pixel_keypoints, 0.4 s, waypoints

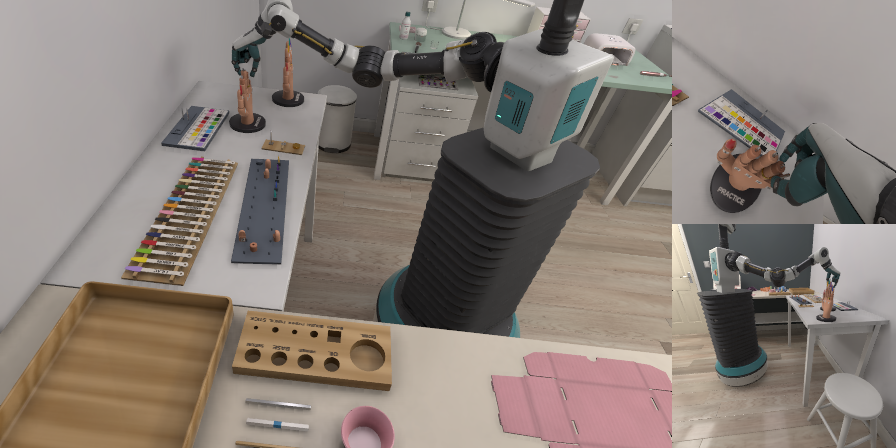R -288 -488 1349, -9 74 67, -99 -12 0, 12, tips 15 28 124, 15 66 125, 7 45 65, -10 41 59, -22 41 53. Base. Camera 1516, 8 -74 -66

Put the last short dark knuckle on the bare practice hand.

R405196467414258469401255469t500498500i500502500m500499506r500500505l501498506 B500500500
